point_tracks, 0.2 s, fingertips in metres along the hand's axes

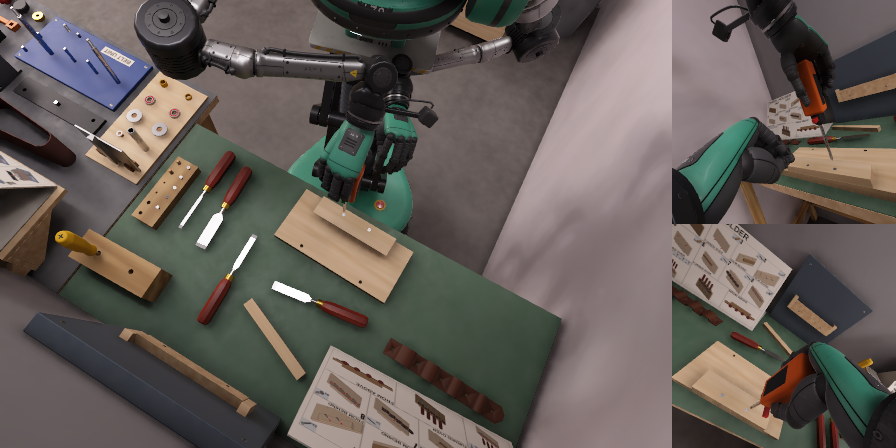R 26 -71 774, -4 43 90, -49 78 -40, 36, tips 11 16 124, 20 66 126, 4 68 126, -13 60 122, -28 61 109. L 96 -127 883, -27 86 42, -23 -49 84, 0, tips 13 -49 121, 22 -49 125, 3 -49 124, -13 -51 122, -28 -53 110. Base. Camera 1732, 4 -33 -94
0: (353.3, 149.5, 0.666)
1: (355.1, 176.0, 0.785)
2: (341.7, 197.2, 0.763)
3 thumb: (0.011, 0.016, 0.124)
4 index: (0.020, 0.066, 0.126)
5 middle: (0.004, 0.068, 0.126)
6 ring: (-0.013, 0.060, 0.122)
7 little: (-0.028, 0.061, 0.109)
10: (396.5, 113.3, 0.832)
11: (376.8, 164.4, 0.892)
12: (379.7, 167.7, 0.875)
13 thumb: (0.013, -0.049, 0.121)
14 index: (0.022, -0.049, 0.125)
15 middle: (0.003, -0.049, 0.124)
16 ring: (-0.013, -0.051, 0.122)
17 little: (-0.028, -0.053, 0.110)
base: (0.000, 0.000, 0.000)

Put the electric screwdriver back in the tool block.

0: (353.3, 149.5, 0.665)
1: (353.4, 178.8, 0.781)
2: (343.5, 194.3, 0.765)
3 thumb: (0.014, 0.057, 0.110)
4 index: (0.020, 0.041, 0.116)
5 middle: (0.004, 0.053, 0.121)
6 ring: (-0.012, 0.056, 0.120)
10: (396.5, 113.5, 0.833)
11: (376.7, 164.6, 0.892)
12: (379.6, 167.8, 0.875)
13 thumb: (0.021, -0.080, 0.101)
14 index: (0.018, -0.028, 0.113)
15 middle: (0.005, -0.039, 0.119)
16 ring: (-0.013, -0.052, 0.122)
17 little: (-0.027, -0.053, 0.110)
